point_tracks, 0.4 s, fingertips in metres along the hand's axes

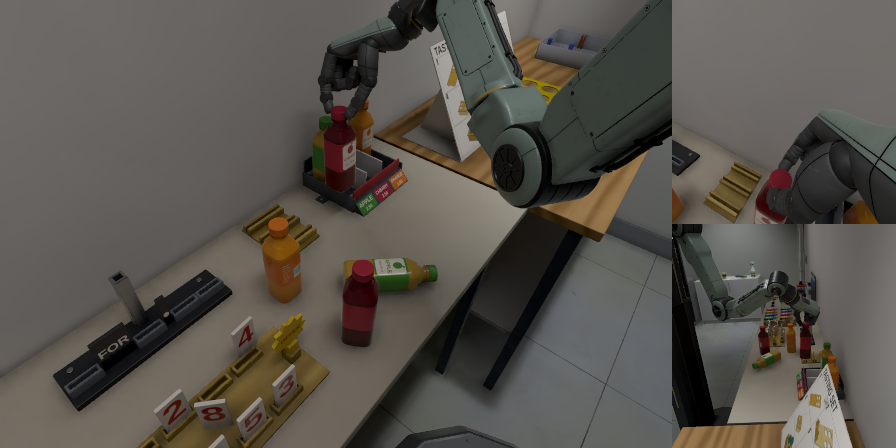R 9 -213 747, -24 91 35, -83 -37 42, 12, tips 21 35 148, 21 79 150, 8 54 76, -14 52 67. Base. Camera 606, 2 -74 -68
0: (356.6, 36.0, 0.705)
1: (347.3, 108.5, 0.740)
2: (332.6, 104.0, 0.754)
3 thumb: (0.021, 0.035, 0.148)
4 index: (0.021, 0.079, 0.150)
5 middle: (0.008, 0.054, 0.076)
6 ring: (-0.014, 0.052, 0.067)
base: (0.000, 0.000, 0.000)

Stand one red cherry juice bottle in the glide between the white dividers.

0: (382.0, 21.7, 0.766)
1: (369.1, 88.5, 0.803)
2: (360.5, 86.1, 0.811)
3 thumb: (0.024, 0.056, 0.142)
4 index: (0.024, 0.059, 0.144)
5 middle: (0.008, 0.053, 0.077)
